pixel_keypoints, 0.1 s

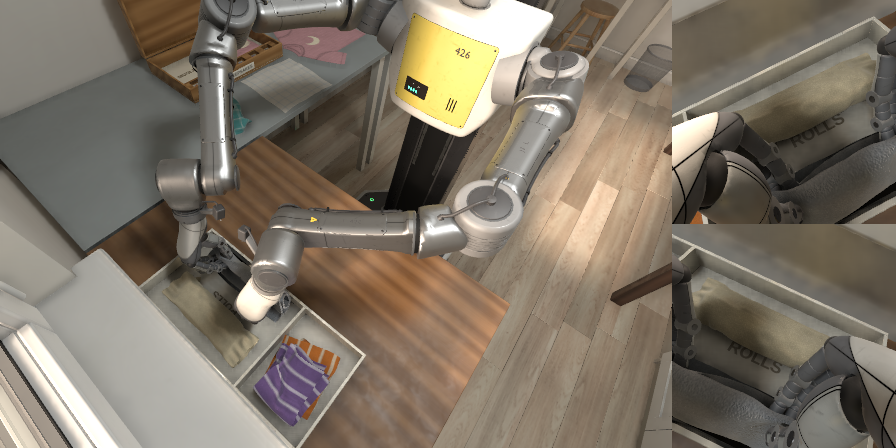R -264 83 787, 39 35 85, -60 80 -5, 7, tips 17 40 134, 24 63 135, 7 64 134, -11 59 132. L -165 155 748, 4 9 99, 60 -80 5, 7, tips 17 -39 134, 25 -61 135, 7 -63 135, -11 -57 132. Base. Camera 774, 6 -56 -83

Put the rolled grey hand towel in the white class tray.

R343534490387551491381562492t501517494i499491497m500497499r500500499 L405619490425602492420612492t502481493i498509496m500505498r500501500 B500500500
